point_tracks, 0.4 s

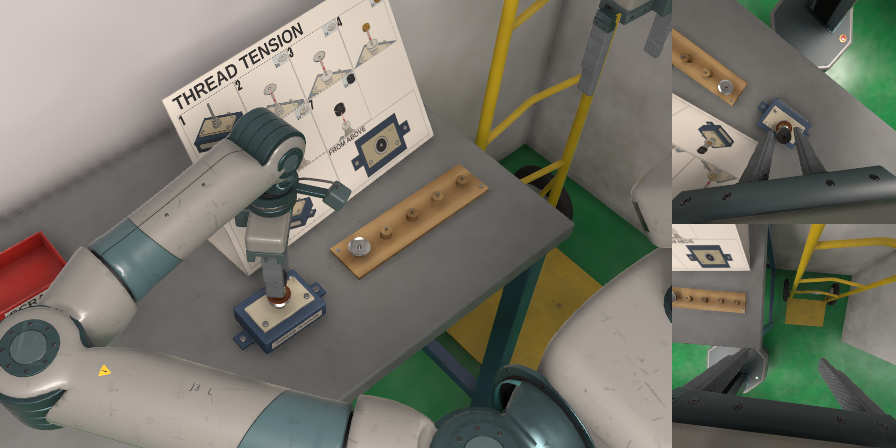R 413 -230 1271, -1 62 79, 81 -46 37, 128. L -81 70 1202, -1 61 79, -9 79 -61, 36. Base. Camera 1097, 1 -62 -79
0: (643.8, -3.2, 1.177)
1: (584.1, 85.0, 1.244)
2: (654.7, 45.1, 1.298)
10: (271.8, 220.2, 1.108)
11: (273.5, 291.2, 1.185)
12: (278.8, 257.8, 1.220)
base: (0.000, 0.000, 0.000)

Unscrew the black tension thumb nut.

0: (643.8, -3.3, 1.176)
1: (584.1, 84.9, 1.244)
2: (654.8, 44.9, 1.298)
10: (272.6, 220.6, 1.107)
11: (257.5, 281.7, 1.194)
12: (295.0, 267.5, 1.210)
